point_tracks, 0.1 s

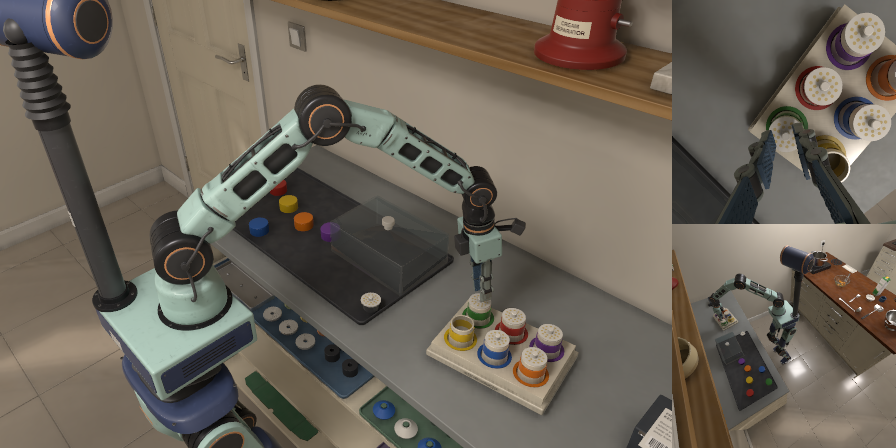R 332 144 1351, 19 77 61, 23 57 -79, 26. Base. Camera 1865, -5 -81 -59
0: (479.1, 247.0, 1.279)
1: (476.9, 280.1, 1.370)
2: (485.5, 293.2, 1.333)
base: (0.000, 0.000, 0.000)

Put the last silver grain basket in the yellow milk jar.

0: (461.3, 240.2, 1.283)
1: (459.5, 273.5, 1.374)
2: (468.7, 286.1, 1.339)
